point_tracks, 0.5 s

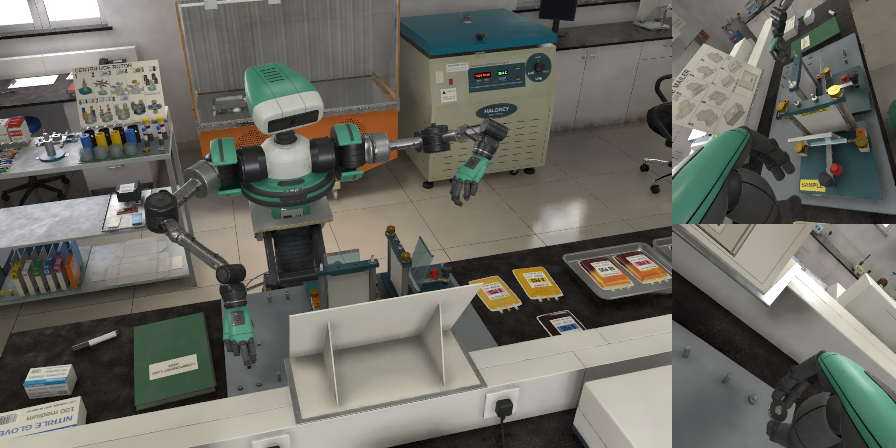R -228 346 1536, 5 85 52, 20 50 -84, 19, tips 15 28 125, 24 62 126, 7 61 126, -10 41 59, -21 40 54. L 381 -76 1756, 4 85 52, 74 -38 55, 24, tips 15 -27 124, 23 -66 126, 7 -67 125, -10 -40 66, -22 -39 59. Base. Camera 1187, -4 -85 -52
0: (242.4, 319.4, 1.474)
1: (247.7, 349.4, 1.553)
2: (248.9, 359.6, 1.520)
3: (0.015, 0.028, 0.125)
4: (0.024, 0.062, 0.126)
5: (0.007, 0.061, 0.126)
6: (-0.010, 0.041, 0.059)
7: (-0.021, 0.040, 0.054)
10: (464.7, 161.7, 1.693)
11: (466.3, 195.3, 1.768)
12: (457.3, 200.5, 1.744)
13: (0.015, -0.027, 0.124)
14: (0.023, -0.066, 0.126)
15: (0.007, -0.067, 0.125)
16: (-0.010, -0.040, 0.066)
17: (-0.022, -0.039, 0.059)
base: (0.000, 0.000, 0.000)

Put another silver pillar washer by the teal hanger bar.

0: (274.3, 270.9, 1.508)
1: (278.2, 304.3, 1.580)
2: (279.2, 309.6, 1.561)
3: (0.016, 0.037, 0.123)
4: (0.023, 0.057, 0.124)
5: (0.007, 0.057, 0.124)
6: (-0.011, 0.042, 0.058)
7: (-0.021, 0.041, 0.052)
10: (464.8, 161.8, 1.693)
11: (466.4, 195.3, 1.768)
12: (457.3, 200.5, 1.744)
13: (0.015, -0.028, 0.124)
15: (0.007, -0.066, 0.125)
17: (-0.021, -0.039, 0.059)
